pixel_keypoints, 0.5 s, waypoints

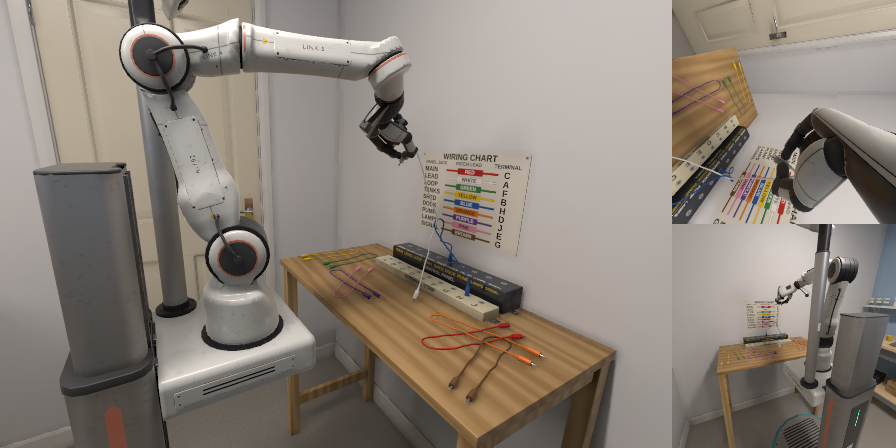R 191 -183 888, 65 57 50, -48 -20 86, 0, tips 25 53 155, 26 80 157, 9 64 90, -14 61 80, -31 59 73. Base. Camera 472, 1 -97 -24

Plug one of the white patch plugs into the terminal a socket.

R544303498576343500570344507t500508496i501492495m500500499r500500499l500500500 B500500500
